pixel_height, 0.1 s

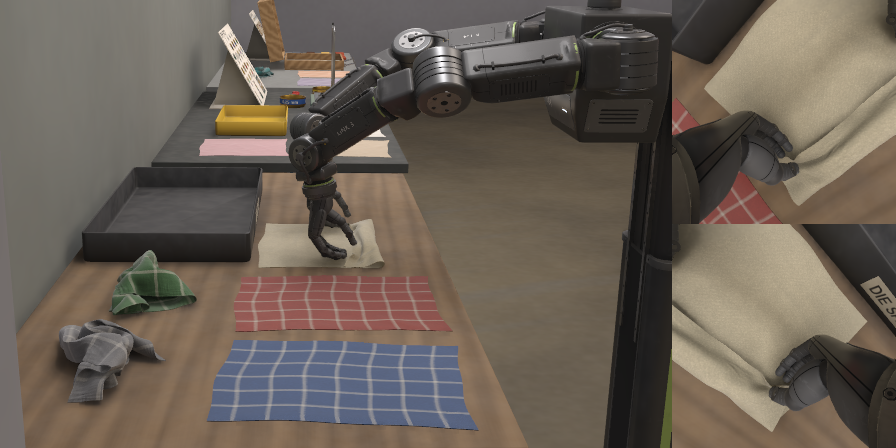R 19 538 1946, 75 66 3, -66 75 -2, 15, tips 13 25 104, 18 53 105, 3 53 105, -11 53 102, -23 56 92. L 28 539 1744, 75 66 2, 66 -75 2, 15, tips 13 -26 105, 18 -53 105, 3 -53 105, -10 -54 102, -23 -55 91. Base. Camera 570, 0 27 96, 100 -1 0

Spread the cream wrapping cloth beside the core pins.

R333216033499500513505t500497500i500503500m500503500r500503500l500503499 L337245033500500513505t500503500i500497500m500497500r500497500l500497500 B500500500
